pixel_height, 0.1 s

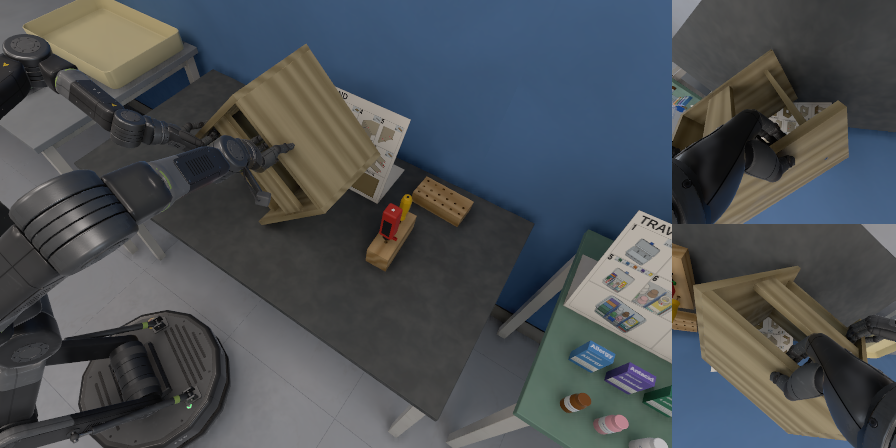R -115 635 659, 67 10 74, -43 86 27, 7, tips 25 42 122, 21 65 127, 6 62 126, -13 58 123, -28 55 109. L -359 746 839, 50 13 86, -51 -75 41, 9, tips 15 -33 124, 20 -58 125, 4 -57 125, -12 -55 121, -27 -54 109. Base. Camera 1050, 0 83 56, 100 0 0

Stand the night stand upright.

R281138429498501494493t499542469i498463483m499481491r501490496l500499500 L208130293496500494491t508451469i499528486m501514493r501510496l501502499
